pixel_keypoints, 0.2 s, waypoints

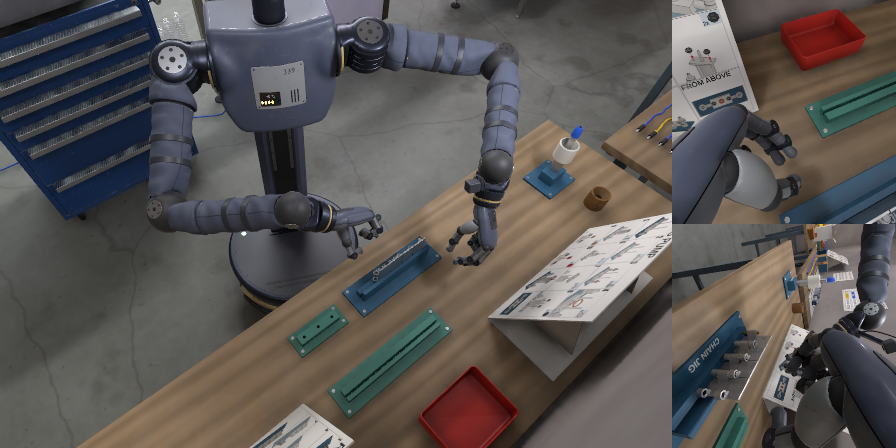R 78 50 1047, 52 75 40, 67 -65 35, 25, tips 16 19 107, 17 75 108, 6 43 74, -10 40 66, -21 39 59. L 283 70 1094, -57 55 62, -51 -82 26, 16, tips 15 -31 124, 24 -63 126, 6 -63 125, -10 -40 66, -21 -39 59. Camera 1051, 1 -57 -82

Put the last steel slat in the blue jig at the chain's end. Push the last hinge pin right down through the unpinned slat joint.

done
